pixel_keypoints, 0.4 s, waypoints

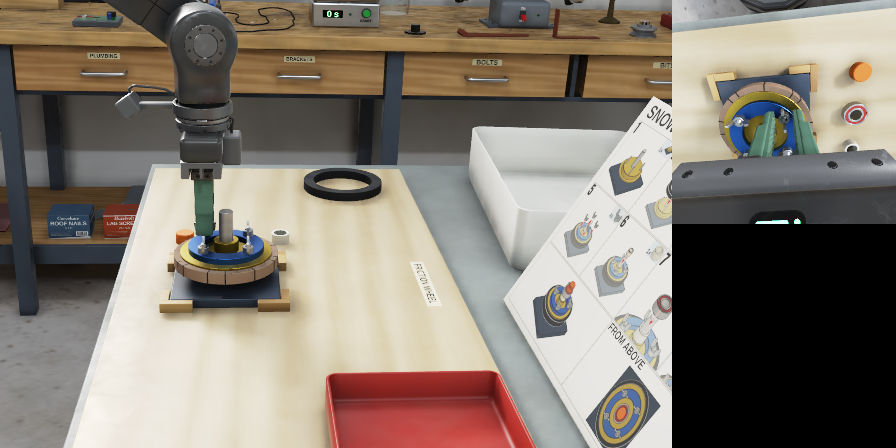R -162 -4 1112, -4 93 37, -8 -37 93, 20. Base. Camera 500, 4 -93 -37

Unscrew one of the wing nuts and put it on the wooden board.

R367333493360482495378468492 B500500500
